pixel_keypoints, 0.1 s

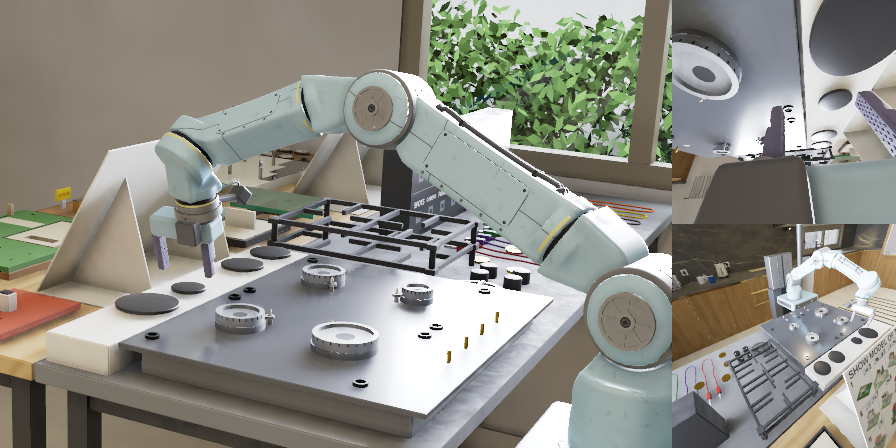R -196 67 1691, 6 89 45, -91 -13 40, 71. Base. Camera 585, 5 -97 -23

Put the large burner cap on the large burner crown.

R346461508384571511331556511 B500500500
